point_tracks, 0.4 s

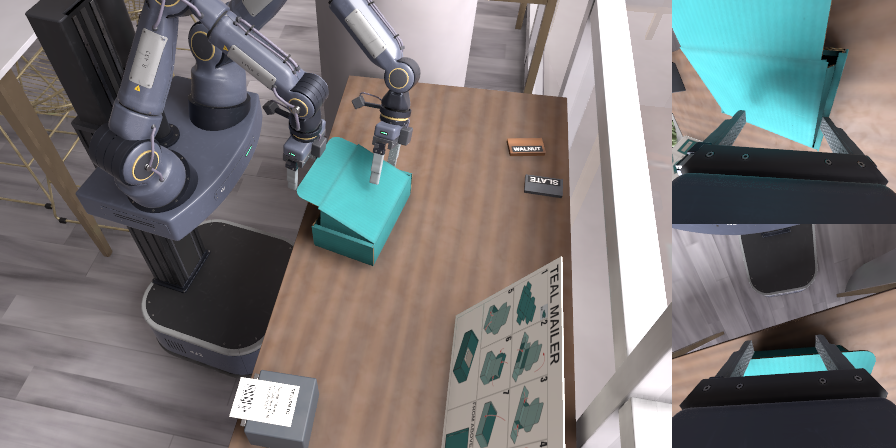R -75 -125 1327, -8 56 82, 43 -73 54, 90. L 111 -124 1359, -15 88 46, 39 -37 84, 109. Base. Camera 1112, -5 -61 -79
0: (304.0, 131.4, 1.228)
1: (290.5, 184.7, 1.297)
2: (312.8, 151.9, 1.356)
10: (392.3, 120.2, 1.304)
11: (391.2, 161.7, 1.413)
12: (373.1, 178.1, 1.305)
base: (0.000, 0.000, 0.000)

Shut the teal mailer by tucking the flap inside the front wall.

0: (306.3, 137.5, 1.240)
1: (295.5, 191.0, 1.307)
2: (317.3, 158.2, 1.367)
10: (392.0, 122.4, 1.309)
11: (390.8, 163.8, 1.418)
12: (372.6, 180.1, 1.309)
